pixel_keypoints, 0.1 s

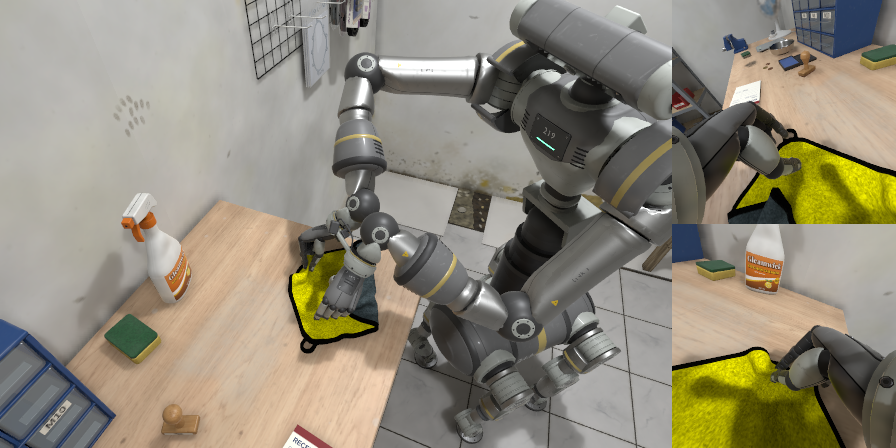R -65 97 949, -17 91 37, -90 -30 31, 0, tips 14 31 105, 14 44 106, 5 37 53, -8 36 47, -18 35 42. L -28 169 828, -39 55 74, 33 -67 67, 21, tips 12 -16 104, 14 -63 106, 5 -37 62, -8 -34 55, -18 -34 48. Camera 1653, -1 -71 -71

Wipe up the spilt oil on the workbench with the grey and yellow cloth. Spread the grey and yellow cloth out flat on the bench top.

R479494507475565507468561507t505540475i509463473m500499501r500500500l500500500 L506585511487610512479637507t500502500i500498500m500500500r500500501l500500500
